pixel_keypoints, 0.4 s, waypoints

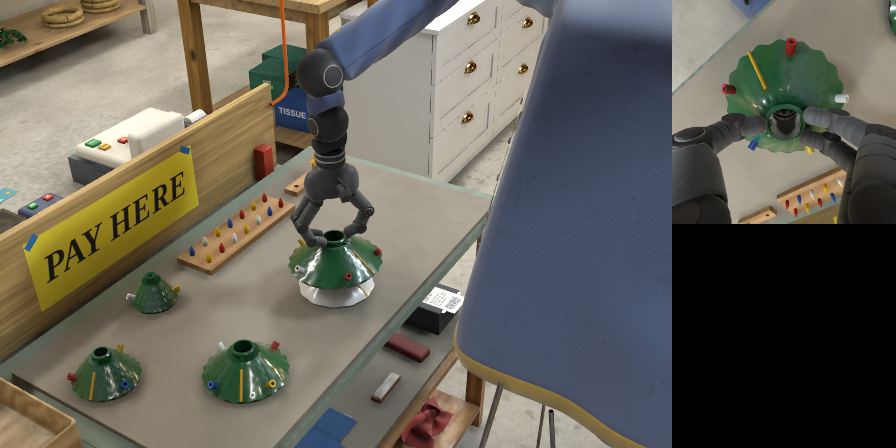R -3 29 1682, 4 84 53, -95 21 -25, 41, tips 0 -32 159, 15 32 161, -15 31 160. Base. Camera 1070, -3 -84 -54

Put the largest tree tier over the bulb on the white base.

R496449502508520501488527503t500518491i500484494m500485494 B500500500
